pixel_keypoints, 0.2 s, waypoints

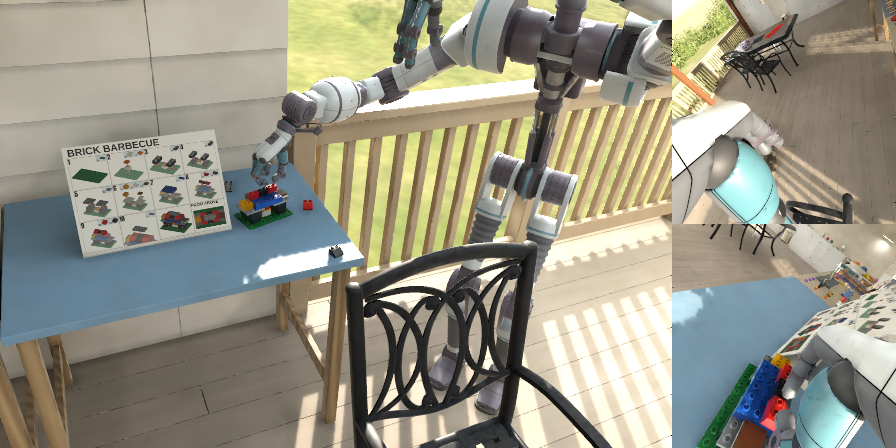R -210 -127 1826, -11 85 52, -76 27 -59, 7, tips 24 37 133, 27 74 135, 9 54 92. L 158 -332 1100, -7 83 56, 53 -44 72, 119, tips 21 14 152, 30 -130 154, 6 -130 154. Base. Camera 1803, 7 -83 -56

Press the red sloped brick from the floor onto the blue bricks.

R434390503435440501429442504t500504500i501495500m500500500 L593139500i500500500m500500500 B500500500
